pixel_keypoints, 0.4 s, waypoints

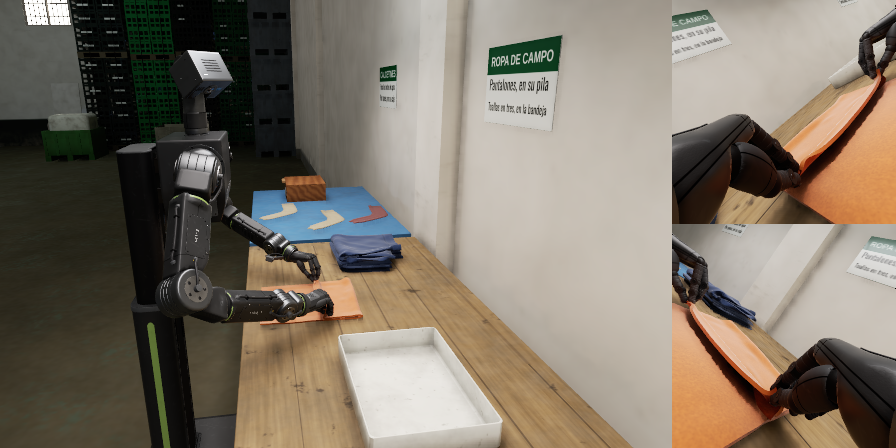R -37 258 1412, 33 65 69, 62 -70 36, 0, tips 13 37 105, 18 46 107, 2 43 107, -10 39 102, -23 39 92. L -77 188 1659, 46 88 -12, -75 46 47, 0, tips 13 -32 105, 19 -43 106, 6 -42 106, -11 -38 103, -24 -39 92. Base. Camera 1470, -1 -96 -28

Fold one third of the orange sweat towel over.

R470599501484635501487627501t504533481i499479490m503488493r500500500l500500500 L460537501473583501477580501t504465481i496520490m498511494r500499500l500500500 B500500500
